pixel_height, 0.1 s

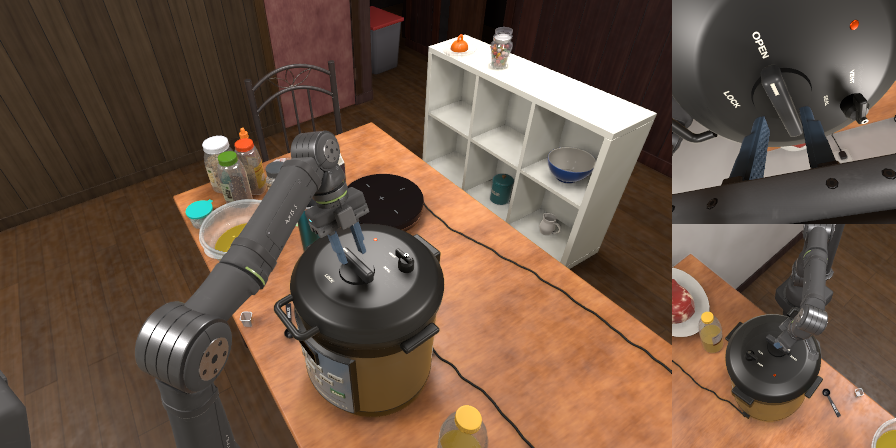R -22 675 660, 23 94 -24, 86 -8 51, 35. Camera 1115, -5 67 74, 100 8 0

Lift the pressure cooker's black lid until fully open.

R341251455509498494493
